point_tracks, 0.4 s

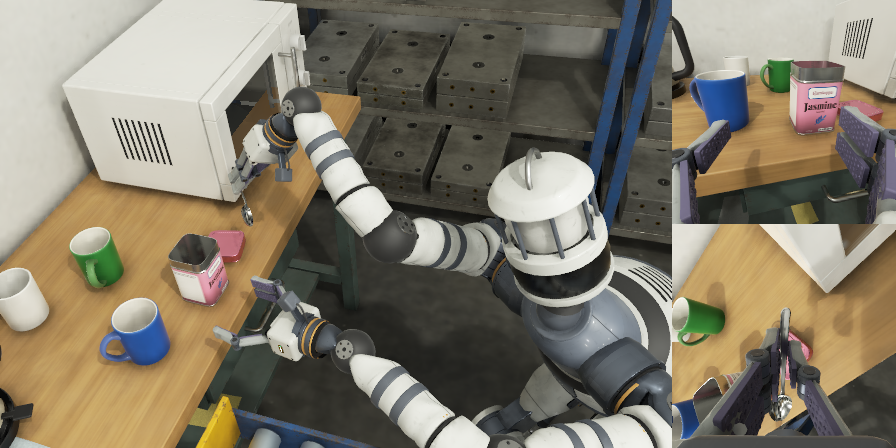R -186 -85 1269, -55 51 66, 76 -1 64, 7. L -167 147 1118, -84 -22 50, 51 -61 60, 100. Camera 920, -8 -74 -67
0: (269.5, 143.7, 1.190)
1: (234.0, 179.5, 1.261)
2: (245.8, 179.9, 1.278)
10: (294.5, 329.2, 1.058)
11: (258.7, 284.9, 1.154)
12: (216.5, 333.1, 1.082)

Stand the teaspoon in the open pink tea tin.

0: (263.4, 142.9, 1.155)
1: (218.6, 177.5, 1.211)
2: (225.9, 177.0, 1.227)
10: (294.4, 329.4, 1.058)
11: (258.6, 285.1, 1.154)
12: (216.4, 333.3, 1.082)
